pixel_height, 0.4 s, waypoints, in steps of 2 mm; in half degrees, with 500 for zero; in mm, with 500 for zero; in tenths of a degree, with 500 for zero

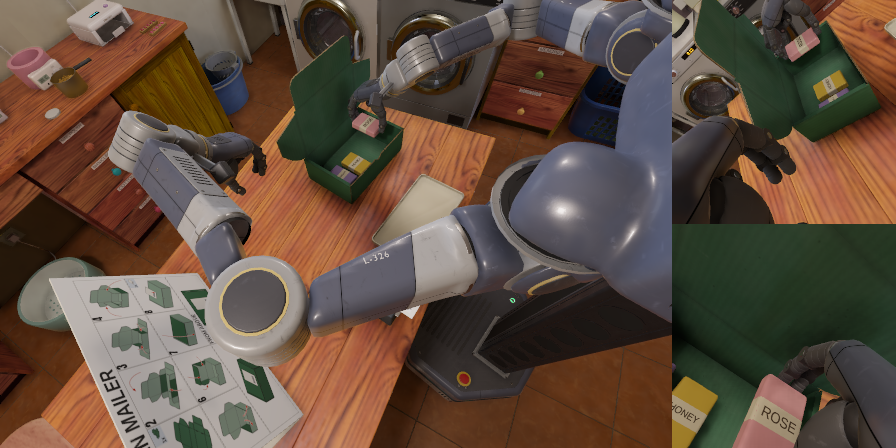R 24 611 651, 0 100 1, -77 0 64, 70, tips 15 5 124, 24 89 125, 7 90 125, -10 43 56, -22 41 51. L -229 506 402, -2 100 1, -50 0 -87, 41, tips 15 -19 124, 24 -75 125, 6 -75 125, -10 -40 66, -21 -39 60. Base. Camera 1550, -9 87 49, 99 10 0

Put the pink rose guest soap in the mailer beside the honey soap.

R367133449500500500485t500518500i499489500m500492499r500499500l500500500 L249178522500500500499t500500500i500500500m500501500r500500500l500500500
